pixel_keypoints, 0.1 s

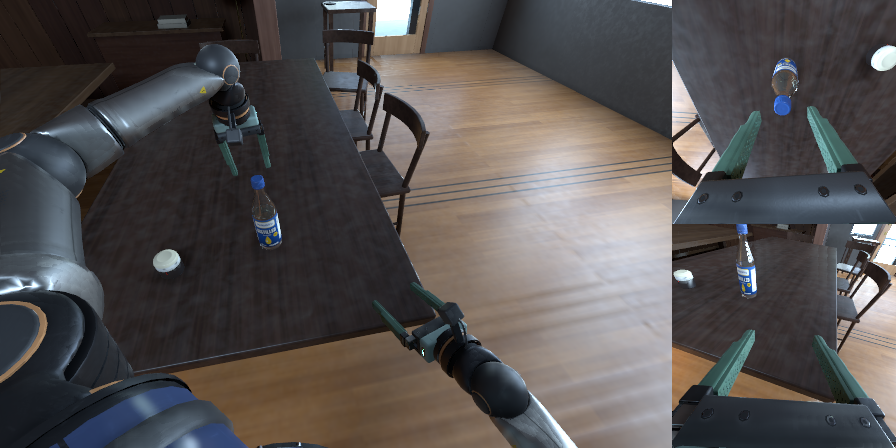R 121 145 593, -42 -33 85, 89 -33 31, 80. L -194 -133 685, -1 54 84, -94 27 -18, 64. Camera 675, 0 -71 -70

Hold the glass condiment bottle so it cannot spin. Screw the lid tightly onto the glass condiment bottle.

R603667500538624500580593500 L395348451393415470430400467
